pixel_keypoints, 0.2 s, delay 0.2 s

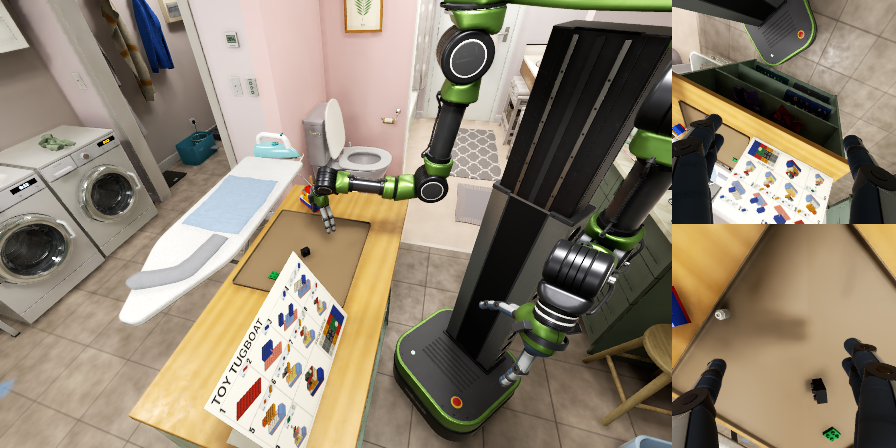R -56 -21 1235, 5 75 66, 49 56 -67, 126, tips 0 -74 146, 12 73 147, -12 72 147. L 335 242 634, -19 50 84, -4 85 -52, 126, tips 0 75 145, 12 -74 147, -12 -74 147. Base. Camera 880, -6 -76 -65

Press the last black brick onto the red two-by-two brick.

R482459494483482490484509501t500520500i500479500m500480500 L702653500 B500500500
